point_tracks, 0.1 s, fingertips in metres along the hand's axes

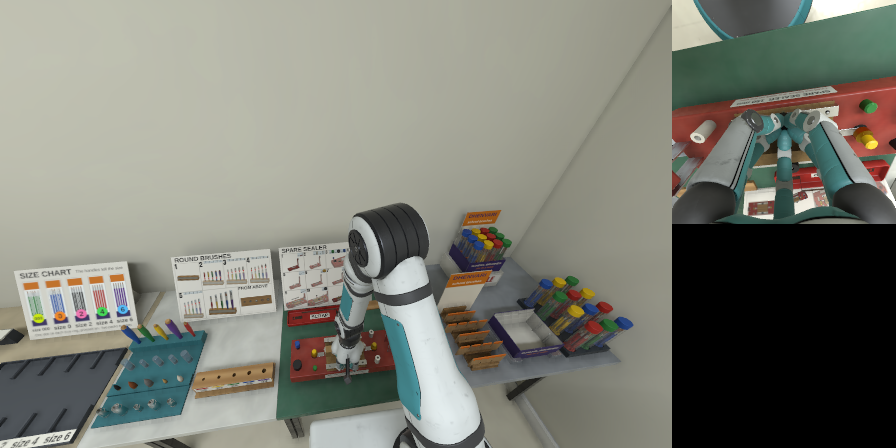R 38 489 803, 0 80 60, -55 -50 67, 9, tips 0 -12 147, 12 -4 147, 7 10 147, -7 10 147, -11 -3 147. Base. Camera 958, 0 -80 -59
0: (346.7, 343.5, 0.731)
1: (348.0, 363.2, 0.794)
2: (343.3, 355.9, 0.813)
3 thumb: (0.000, -0.012, 0.147)
4 index: (0.012, -0.004, 0.147)
5 middle: (0.007, 0.010, 0.147)
6 ring: (-0.007, 0.010, 0.147)
7 little: (-0.011, -0.003, 0.147)
base: (0.000, 0.000, 0.000)

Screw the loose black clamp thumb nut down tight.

0: (346.9, 344.8, 0.736)
1: (346.2, 365.1, 0.796)
2: (344.9, 356.8, 0.818)
4 index: (0.011, -0.003, 0.146)
5 middle: (0.006, 0.010, 0.146)
6 ring: (-0.008, 0.009, 0.147)
7 little: (-0.011, -0.004, 0.147)
